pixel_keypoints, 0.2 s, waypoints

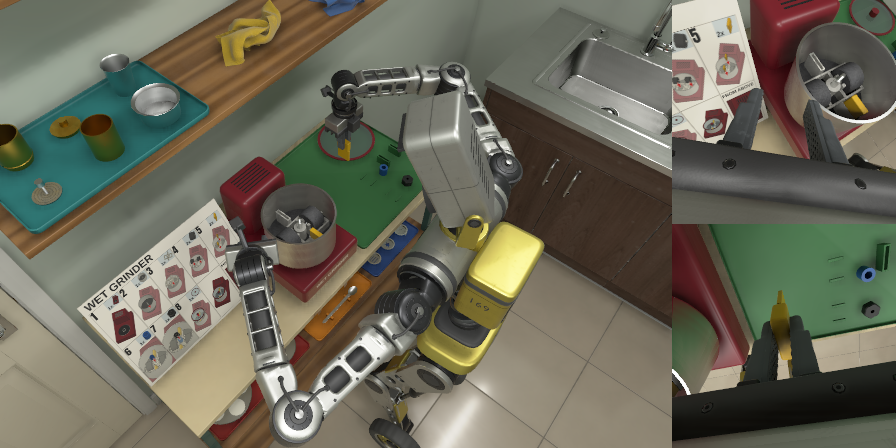R 23 -235 1494, 0 57 82, 65 -62 44, 13. L -195 43 1220, -13 -25 96, 98 -14 10, 40. Base. Camera 1348, 0 -57 -82

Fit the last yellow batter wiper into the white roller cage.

R495337474493387478497382474 L416549500 B500500500
